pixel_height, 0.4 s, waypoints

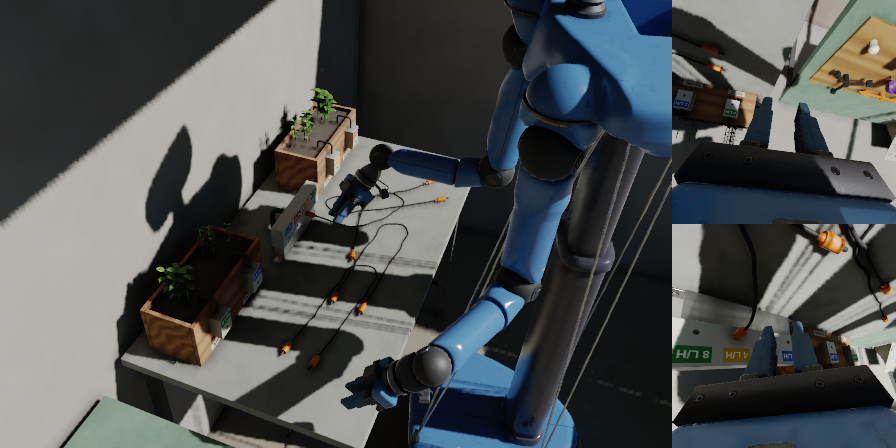R 9 1238 1448, -59 76 -27, 42 0 -91, 22. L 40 1181 792, -68 71 18, -26 0 -97, 30. Base. Camera 1350, 0 66 75, 100 -1 0

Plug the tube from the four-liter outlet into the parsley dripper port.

R344221106500450499500 L350394168 B500500500
